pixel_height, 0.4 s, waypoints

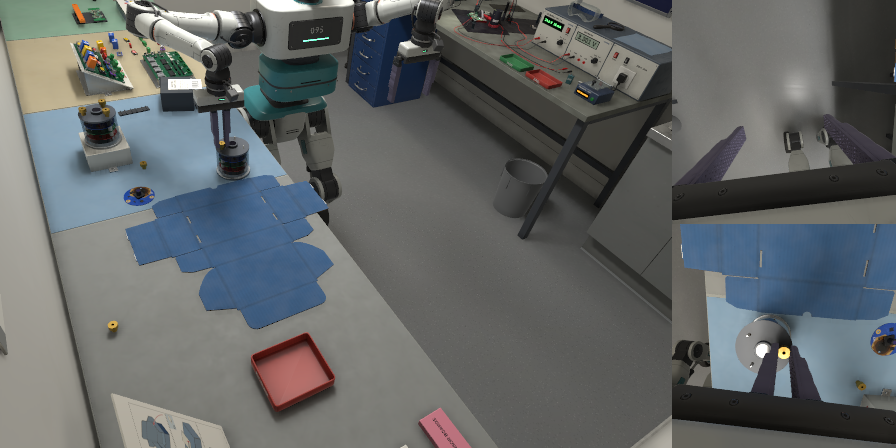R -243 829 1206, 0 100 0, -89 0 -45, 18. L 315 713 1400, 0 100 0, -86 0 -50, 128. Base. Camera 948, 8 68 73, 99 -11 0

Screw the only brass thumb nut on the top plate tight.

R221141119500554501494 L408093235 B500500500
